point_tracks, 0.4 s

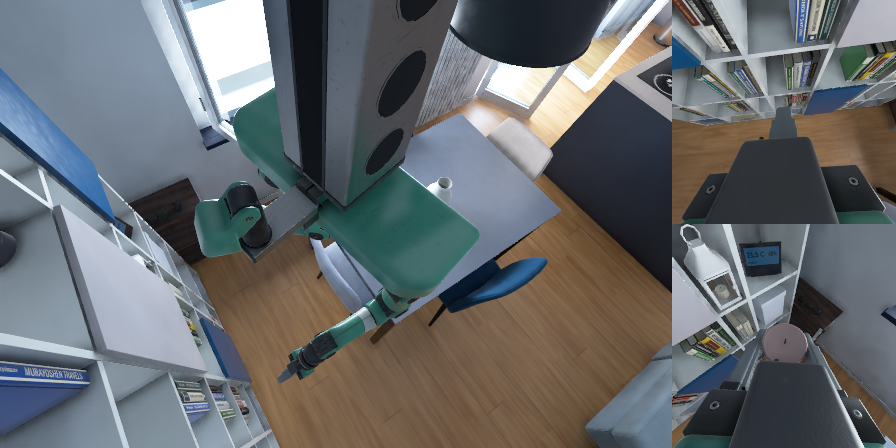R -474 -9 1277, -77 13 62, 22 -87 45, 51. L -177 504 1107, -59 63 50, -51 -78 37, 0. Base. Camera 2310, 4 -45 -89
0: (227.4, 216.2, 1.203)
1: (205.4, 229.0, 1.261)
2: (212.7, 212.7, 1.293)
10: (300.8, 362.0, 1.046)
11: (279.4, 374.6, 1.110)
12: (282.2, 380.4, 1.103)
base: (0.000, 0.000, 0.000)

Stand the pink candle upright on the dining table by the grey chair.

0: (227.6, 216.4, 1.203)
1: (206.1, 227.9, 1.263)
2: (212.4, 213.9, 1.291)
10: (301.0, 362.1, 1.046)
11: (279.6, 374.8, 1.110)
12: (282.3, 380.6, 1.103)
base: (-0.023, 0.085, -0.139)
